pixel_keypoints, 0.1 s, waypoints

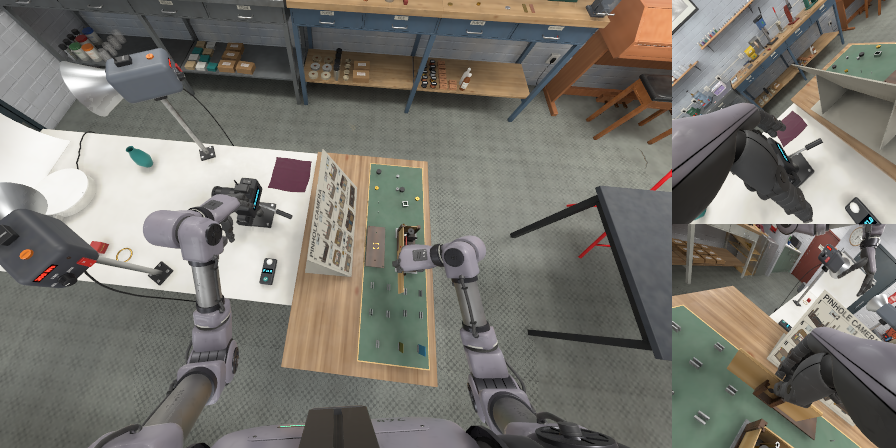R 227 151 754, -5 37 93, -100 -3 -4, 0, tips 14 40 124, 21 55 125, 5 54 125, -12 42 56, -28 39 51. L -285 -9 669, 0 36 93, -29 89 -34, 96, tips 15 12 123, 26 -105 124, 5 -106 125, -16 -106 122, -40 -102 103. Base. Head -3 69. Camera 939, 0 -36 -93

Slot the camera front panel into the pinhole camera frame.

R594528529582542526576542525t501512496i500495498m500496498r500500500l500500500 L385467500395521500412469500 B500500500 E497500
